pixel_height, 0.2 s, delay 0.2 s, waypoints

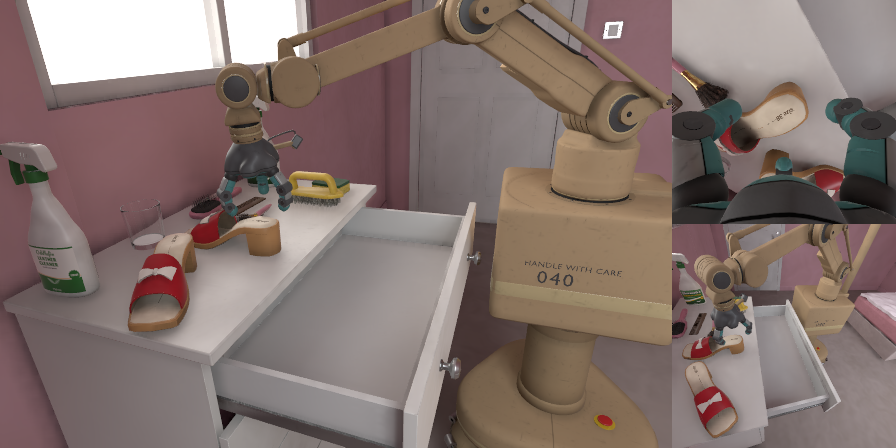R -167 271 806, 5 99 9, 2 9 -100, 94, tips 0 -58 120, 50 29 120, -50 29 120. Camera 534, -2 38 92, 100 5 0

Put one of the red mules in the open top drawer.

R256198262500501501501t500500500i500500500m500500500
